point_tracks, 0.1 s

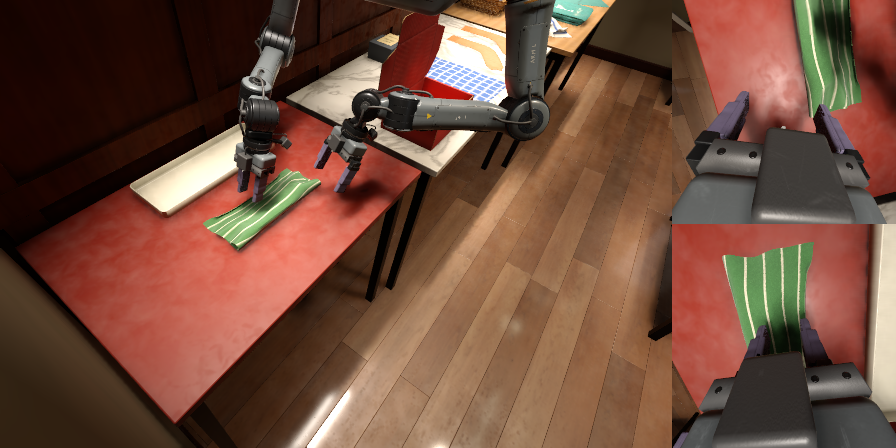R -224 -84 950, -25 80 54, -79 -49 36, 45. L -16 -128 964, -45 74 49, -53 -67 53, 94. Base. Camera 746, 6 -66 -75
0: (255.4, 149.1, 0.885)
1: (258.1, 196.8, 0.938)
2: (240.6, 185.3, 0.962)
10: (350.1, 136.0, 0.905)
11: (318.0, 162.5, 0.994)
12: (340.3, 188.2, 0.934)
base: (0.000, 0.000, 0.000)

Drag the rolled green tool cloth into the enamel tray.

0: (266.8, 148.5, 0.890)
1: (273.7, 198.8, 0.938)
2: (247.1, 181.6, 0.974)
10: (368.4, 140.1, 0.883)
11: (334.2, 167.9, 0.971)
12: (360.0, 193.8, 0.913)
